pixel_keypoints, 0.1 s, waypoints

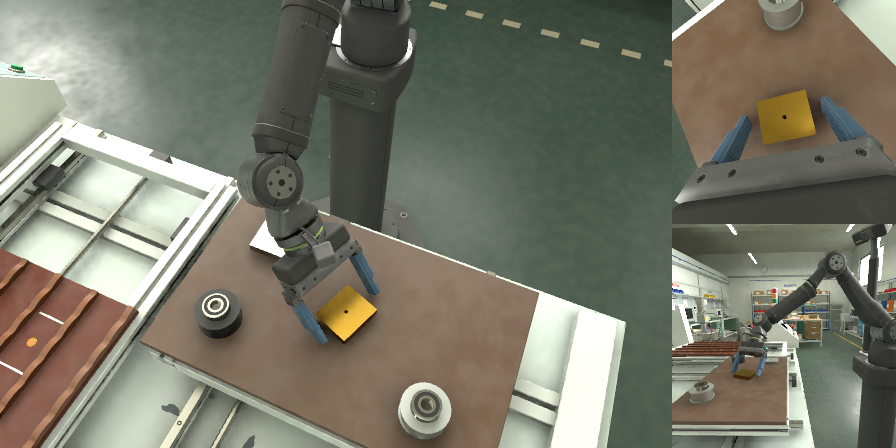R 14 126 806, 45 82 36, -70 58 -42, 100. Camera 744, 0 -59 -81

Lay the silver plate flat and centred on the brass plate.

R463510490
